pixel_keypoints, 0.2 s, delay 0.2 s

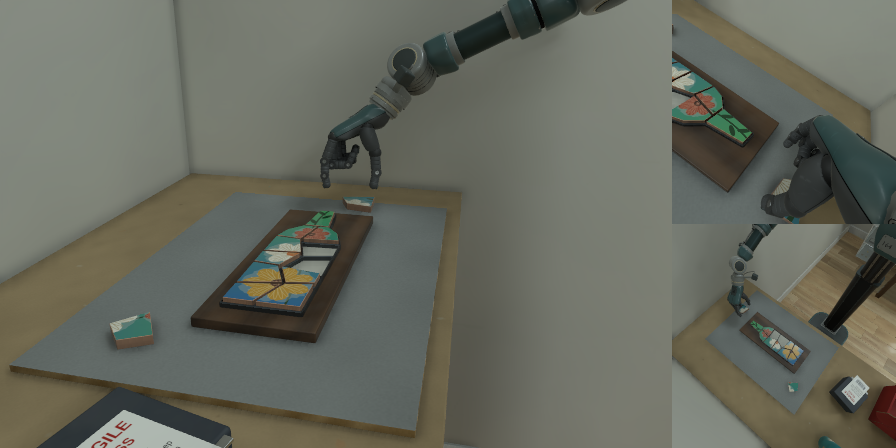R 25 -76 986, -1 99 11, -100 -2 6, 46, tips 15 5 125, 15 88 126, 6 44 75, -10 40 66, -21 39 59. Base. Camera 354, 0 -93 -36

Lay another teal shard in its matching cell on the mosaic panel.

R523343539538442541506441538t500500500i500500500m500500500r500500500l499500499 B500500500
